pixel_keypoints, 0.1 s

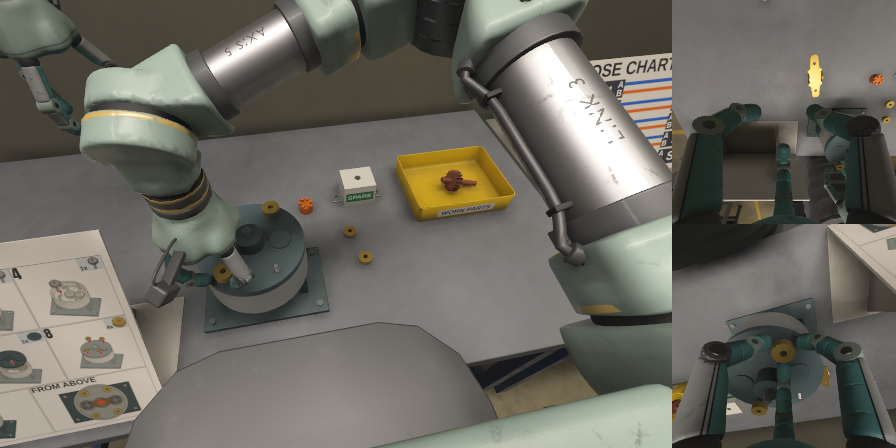R -158 65 455, -1 61 79, -82 -45 34, 34, tips 0 -25 146, 21 13 146, -22 12 146. L -372 -168 483, 0 61 79, 76 -52 40, 59, tips 0 37 147, 33 -19 147, -32 -19 147. Camera 569, 0 -61 -79

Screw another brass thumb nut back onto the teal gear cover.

R357488499400582500373555498t500500500i500499500m500500500 L187195500275315499221343502i500500500m500500500
